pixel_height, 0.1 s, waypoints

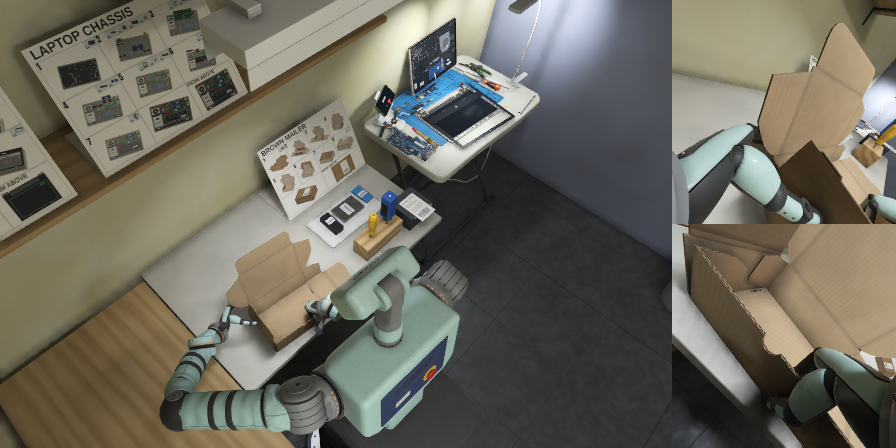R -54 1582 759, 8 99 -8, -71 11 69, 0, tips 14 26 103, 17 36 103, 4 35 101. L -258 1495 745, 88 34 33, 41 -19 -89, 81, tips 14 10 103, 18 -90 104, 3 -90 105. Base. Camera 1597, 1 81 59, 100 -1 0

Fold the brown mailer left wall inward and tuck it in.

R315321004499501498500t504535481i497479486m500494496 L252313103500499502500t499500499i501500501m500500500 B500501500
